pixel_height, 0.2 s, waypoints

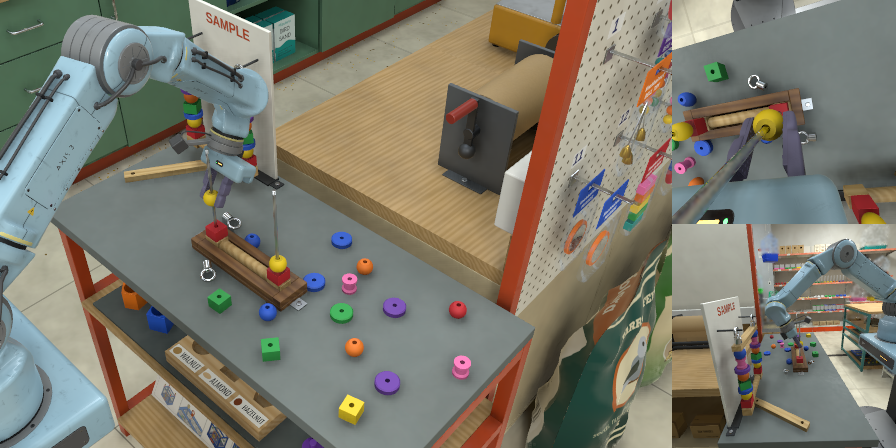R -226 834 1063, -34 86 -37, -74 0 68, 30. Camera 963, 1 65 76, 100 -2 0

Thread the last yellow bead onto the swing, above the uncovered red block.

R209207094500500500470
